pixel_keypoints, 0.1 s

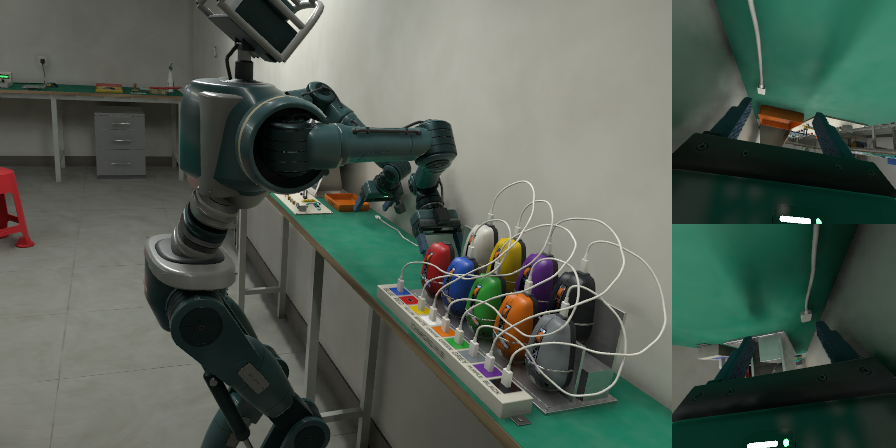R 261 80 1427, 19 88 -44, 93 -3 36, 86. L 107 -51 1823, -29 48 83, -93 4 -36, 85. Base. Camera 1307, 7 -96 -28

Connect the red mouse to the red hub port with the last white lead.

R596485499 L548444502518476502549474502
